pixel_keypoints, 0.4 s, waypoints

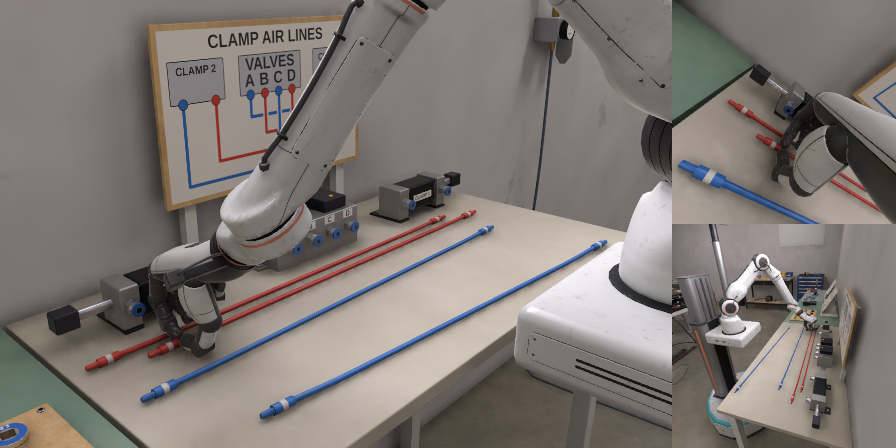R -216 169 919, -11 88 46, -70 -39 59, 0, tips 25 52 155, 27 77 158, 9 61 106, -14 57 94, -30 56 84. Base. Camera 473, -1 -94 -34

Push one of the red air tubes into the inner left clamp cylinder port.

R348571501352683501344673501t502520489i503480487m500499495r500500496l500500496 B500500500
